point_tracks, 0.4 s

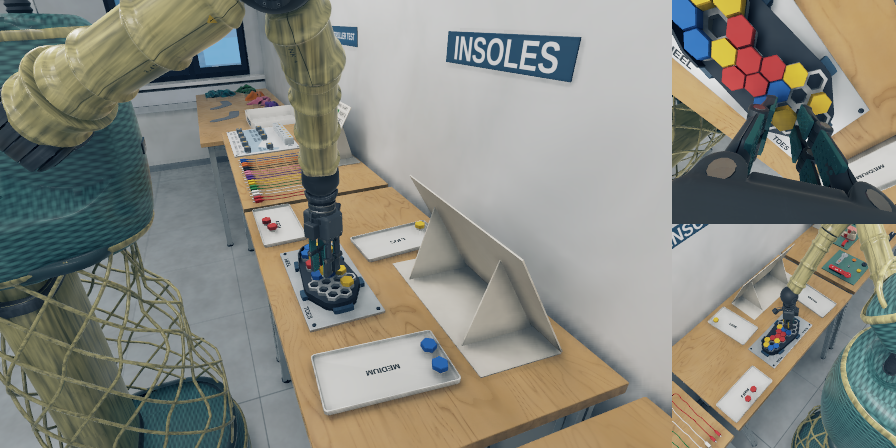R -26 99 980, 4 88 47, 75 29 -60, 29. Base. Camera 641, -4 -88 -47
0: (322.0, 220.1, 0.924)
1: (317.5, 259.7, 0.995)
2: (331.8, 266.5, 0.966)
base: (0.000, 0.000, 0.000)

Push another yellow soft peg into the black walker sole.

0: (322.2, 220.6, 0.924)
1: (319.2, 260.9, 0.992)
2: (330.4, 266.2, 0.969)
base: (0.000, 0.000, -0.001)
